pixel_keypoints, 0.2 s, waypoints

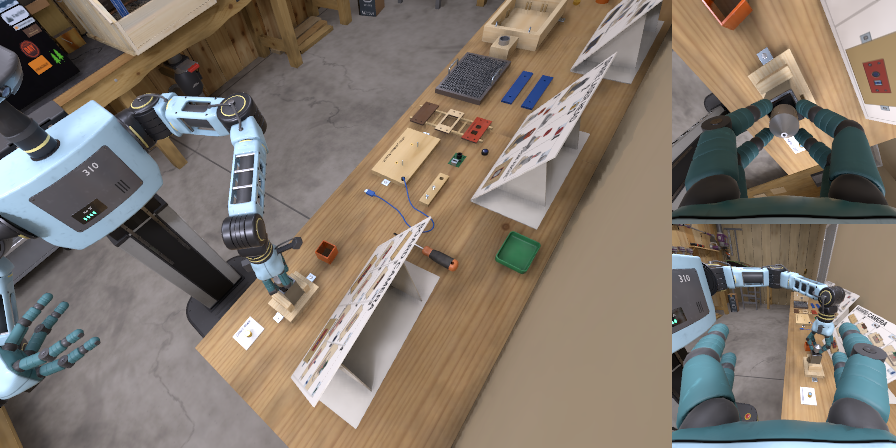R -482 175 597, 57 -71 42, 80 36 -48, 112, tips 19 -66 131, 19 66 131, -19 66 131, -19 -66 131. L -139 134 827, 18 54 82, 35 75 -57, 24, tips 18 20 131, 19 -20 131, -19 -20 131, -19 20 131. Base. Camera 861, -18 -54 -82

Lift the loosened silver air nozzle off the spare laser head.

R167734500 L427546501441593500446565501t500500500i500499500r500500500
